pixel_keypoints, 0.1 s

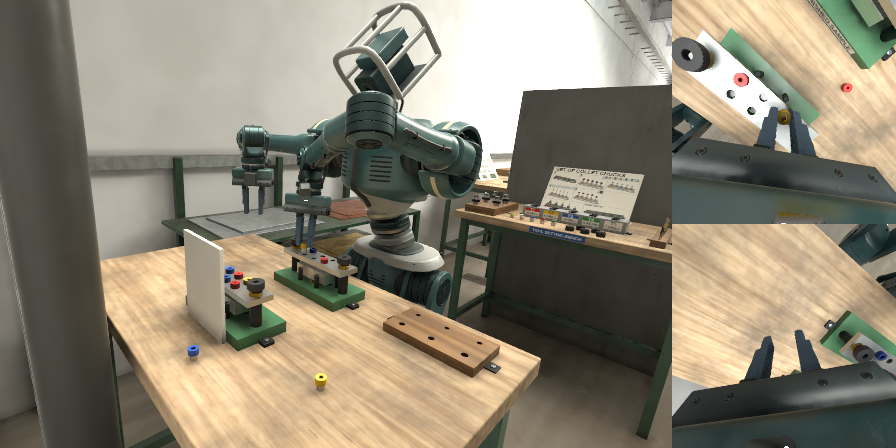R -242 -41 1066, -5 97 24, 100 5 -1, 31. L -81 45 933, -10 99 8, -96 -12 26, 18. Base. Camera 402, 5 -97 -25

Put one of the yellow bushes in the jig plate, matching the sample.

L472457503465525501471527506 B500500500
